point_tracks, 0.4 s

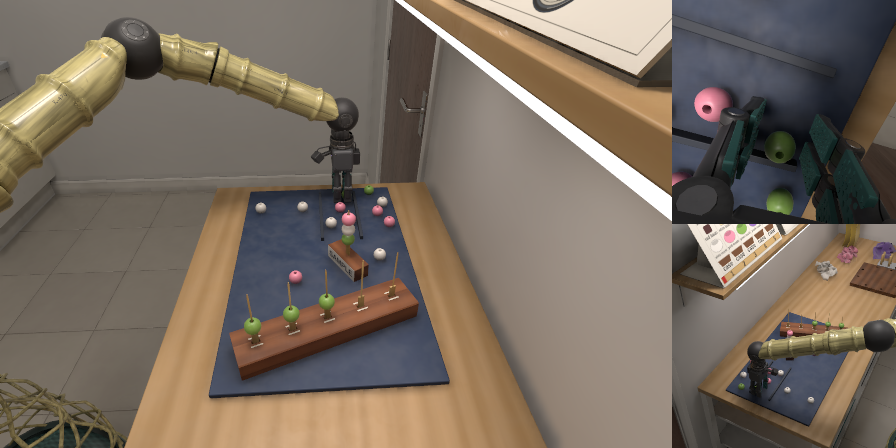R 17 -94 1155, 1 80 60, -7 -59 80, 46. Base. Camera 647, 0 -80 -59
0: (340.8, 153.2, 1.084)
1: (341.6, 196.8, 1.129)
2: (339.8, 184.7, 1.182)
base: (0.000, 0.000, 0.000)

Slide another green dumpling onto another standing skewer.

0: (340.6, 153.6, 1.084)
1: (341.1, 194.7, 1.139)
2: (340.0, 187.2, 1.172)
